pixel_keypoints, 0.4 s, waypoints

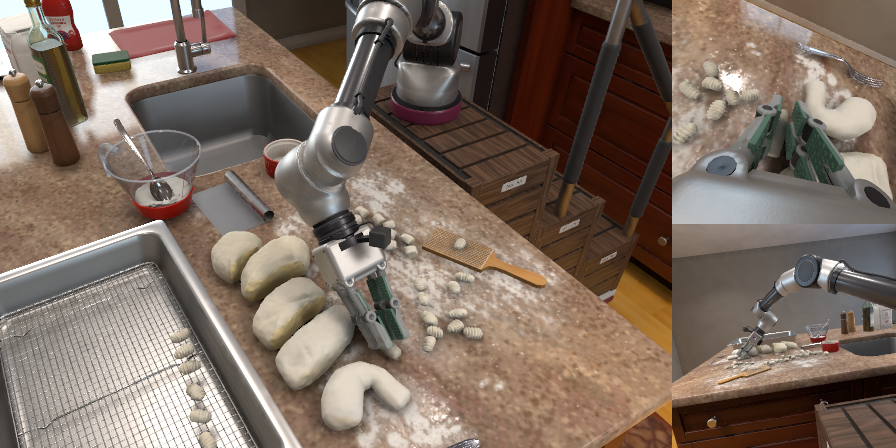R 69 151 800, 43 90 -2, -81 38 -45, 16. Camera 1570, -1 -77 -64

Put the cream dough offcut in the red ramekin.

R510516481555626479539641482
